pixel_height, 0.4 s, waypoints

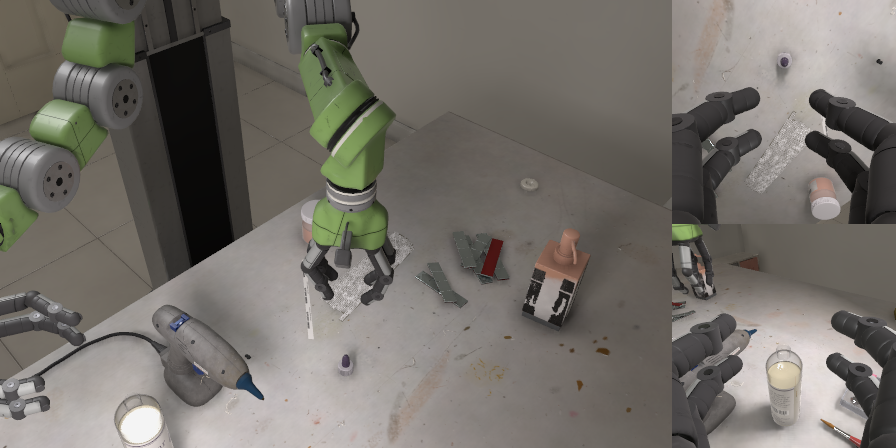R -307 550 416, 98 17 -12, -12 0 -99, 69, tips 18 -42 146, 18 43 147, -18 42 147, -18 -43 147. L 18 609 585, 0 100 0, -99 0 15, 35, tips 18 26 146, 18 -26 146, -18 -26 147, -18 26 146. Camera 782, 0 65 76, 100 0 0

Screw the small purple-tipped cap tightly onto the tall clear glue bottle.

R077410132500500500501t500500500i500500500m500500500r500499500 L347331073500500500501t500500500i500500500m500500499r500500500
